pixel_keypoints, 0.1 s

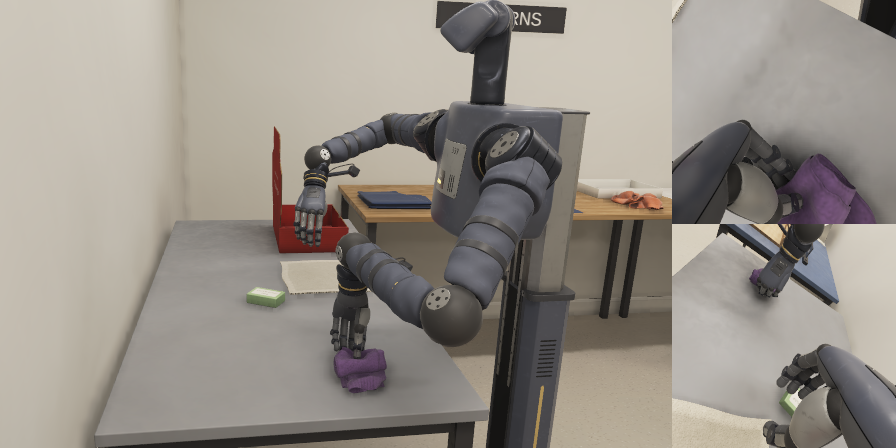R -51 38 1566, -3 97 25, -9 25 -96, 40, tips 15 19 124, 21 74 125, 4 75 126, -13 75 121, -28 76 110. L 44 268 1230, -6 97 -25, -3 -26 -97, 12, tips 15 -24 126, 21 -51 126, 4 -51 126, -13 -48 122, -28 -50 109. Base. Camera 586, 3 -97 -25

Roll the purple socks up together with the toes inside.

R481453500481514502478526497t500500500i500500500m500500500r500500500l500500500 L523606497520692503520692494t505454480i498522489m501511493r500501500l500500500
